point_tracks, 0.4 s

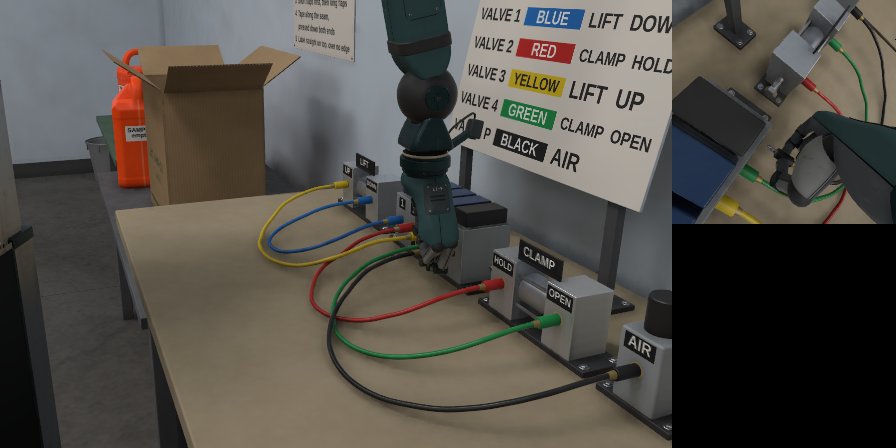R 124 45 993, -15 57 81, 22 82 -53, 1, tips 17 35 105, 19 57 107, 6 45 63. Base. Camera 406, 1 -95 -32
0: (445.7, 205.1, 0.896)
1: (420.2, 249.1, 0.998)
2: (424.4, 261.3, 0.987)
3: (0.017, 0.035, 0.105)
4: (0.019, 0.057, 0.107)
5: (0.006, 0.045, 0.063)
base: (0.000, 0.000, 0.000)

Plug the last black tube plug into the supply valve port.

0: (447.6, 209.4, 0.899)
1: (422.3, 252.8, 1.001)
2: (426.4, 264.7, 0.991)
3: (0.020, 0.054, 0.095)
4: (0.023, 0.039, 0.095)
